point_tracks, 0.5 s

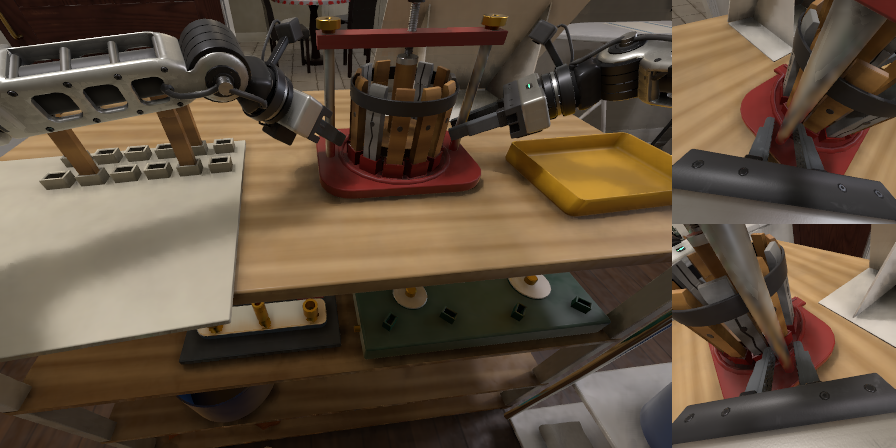R 210 -166 487, -79 16 60, 37 -64 67, 27. L -10 -150 471, 57 10 82, 67 52 -53, 28. Base. Head 5 44. Camera 281, 0 -72 -70
0: (542.2, 97.0, 0.415)
1: (455.8, 132.6, 0.471)
2: (458.1, 121.2, 0.502)
10: (275.9, 99.9, 0.373)
11: (338.9, 138.1, 0.458)
12: (320.0, 128.1, 0.484)
base: (0.000, 0.000, 0.000)
head: (0.096, 0.771)

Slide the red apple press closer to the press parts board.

0: (542.3, 96.8, 0.415)
1: (456.6, 129.1, 0.480)
2: (457.6, 124.2, 0.493)
10: (276.0, 99.9, 0.373)
11: (333.3, 135.1, 0.465)
12: (325.4, 130.9, 0.476)
head: (0.098, 0.770)
